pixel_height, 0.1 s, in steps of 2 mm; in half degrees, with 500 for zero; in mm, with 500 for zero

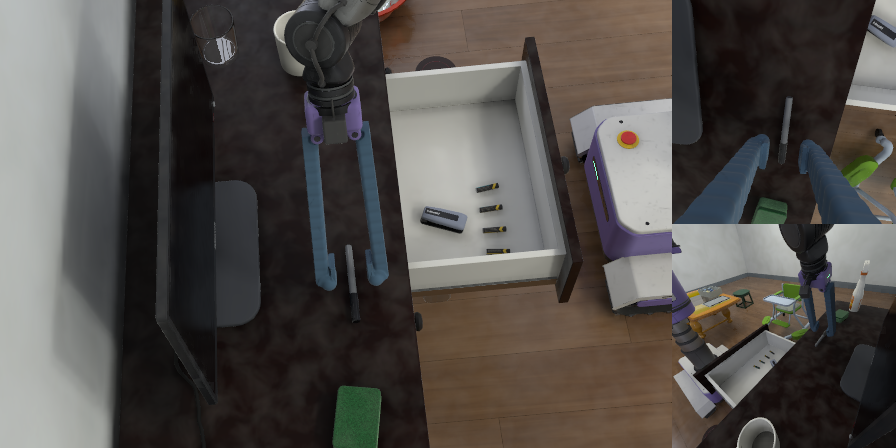R -66 1334 633, 4 90 -42, 100 0 8, 48. Camera 2018, -6 88 47, 100 7 0

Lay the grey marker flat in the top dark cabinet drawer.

R350269339
